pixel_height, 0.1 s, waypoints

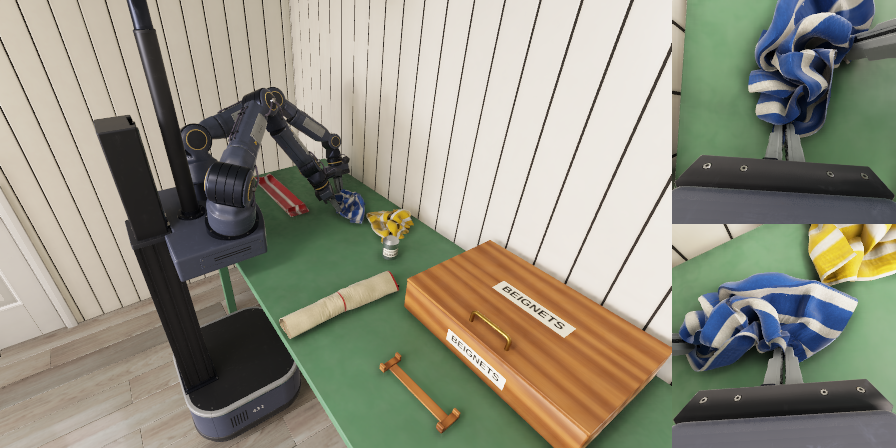R 3 777 1316, 49 87 7, 14 0 -99, 4. L 13 778 1467, 17 95 -26, -85 0 -53, 4. Base. Camera 794, 0 55 84, 100 1 0

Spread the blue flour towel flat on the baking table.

R337207017501500500497 L339190016500499500497 B500500500
